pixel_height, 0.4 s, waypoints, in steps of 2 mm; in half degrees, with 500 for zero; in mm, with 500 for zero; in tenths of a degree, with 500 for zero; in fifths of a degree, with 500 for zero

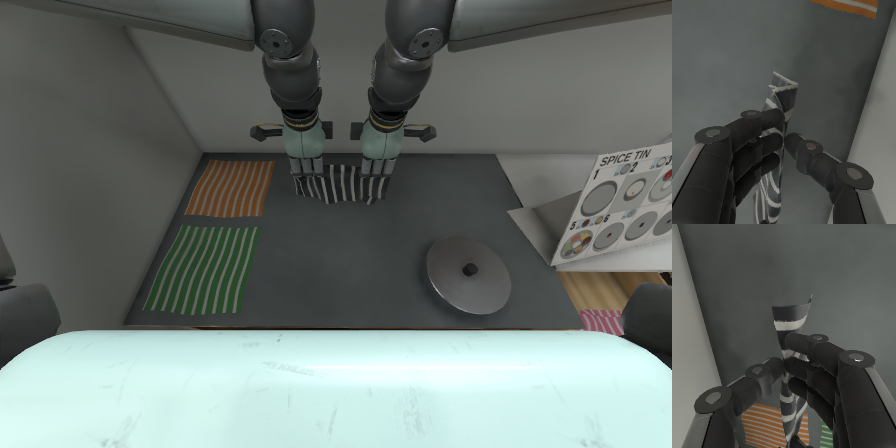R 83 369 388, -1 96 27, 1 27 -96, 0, tips 0 -9 144, 23 10 147, 0 8 145, -23 10 147. L -60 372 393, -1 97 25, -1 -25 97, 0, tips 0 9 145, 23 -10 147, 0 -8 145, -23 -10 147. Base. Head 0 58. Camera 1373, 0 85 53, 100 0 0

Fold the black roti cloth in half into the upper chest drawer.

R371164502t500504498i500500500m500494498r500500500 L309164500t500497499i500500500m500506498r500500500 B500500500 E501500
